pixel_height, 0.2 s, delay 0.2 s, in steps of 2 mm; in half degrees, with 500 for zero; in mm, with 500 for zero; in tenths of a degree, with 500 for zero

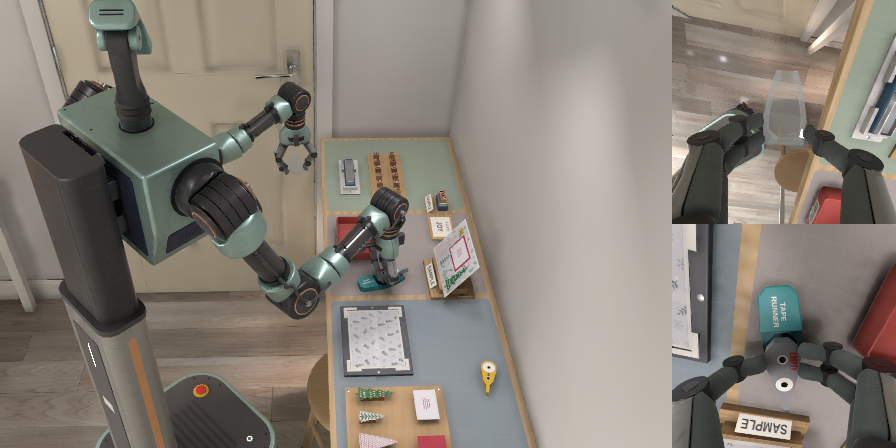R 142 1306 1287, 1 100 0, -32 0 95, 29, tips 0 -25 129, 12 22 131, -12 21 131. L -102 1248 1673, -1 100 0, 99 1 15, 39, tips 0 29 145, 12 -28 146, -12 -28 146. Base. Camera 2111, 1 66 75, 100 -1 0

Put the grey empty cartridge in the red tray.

R383268412500510500485t500505498i500496499m500496498 L295166432500500500485t500466486i500528490m500530488 B500500500
